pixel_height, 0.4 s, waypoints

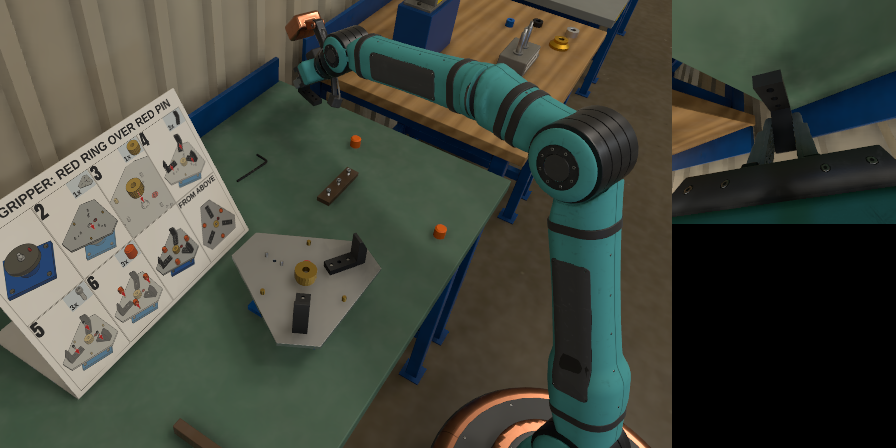R -13 767 1214, -40 72 56, -81 0 -58, 23. Base. Camera 832, 6 72 69, 100 -8 0

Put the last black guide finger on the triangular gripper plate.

R295096109501491500477 B500500500
